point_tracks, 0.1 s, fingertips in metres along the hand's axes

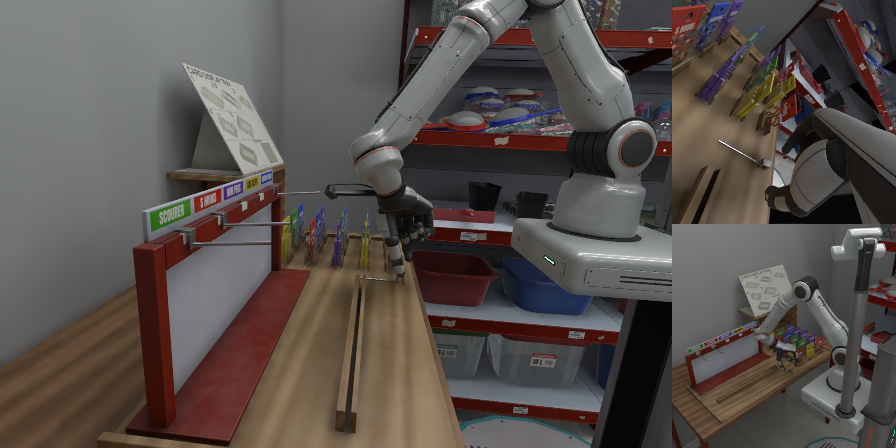R 160 87 864, 21 96 21, 38 -27 88, 41, tips 21 23 177, 21 110 178, 8 62 105, -14 57 94, -30 56 84. Base. Camera 356, 4 -97 -24
0: (394.1, 210.7, 0.839)
1: (400.2, 264.8, 0.837)
2: (406.0, 255.2, 0.891)
3 thumb: (0.021, 0.023, 0.177)
4 index: (0.021, 0.110, 0.178)
5 middle: (0.008, 0.062, 0.105)
6 ring: (-0.014, 0.057, 0.094)
7 little: (-0.030, 0.056, 0.084)
base: (0.000, 0.000, 0.000)

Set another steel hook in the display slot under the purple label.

0: (393.7, 211.0, 0.839)
1: (400.0, 264.9, 0.838)
2: (405.6, 255.6, 0.891)
3 thumb: (0.021, 0.027, 0.177)
4 index: (0.021, 0.107, 0.178)
7 little: (-0.030, 0.055, 0.084)
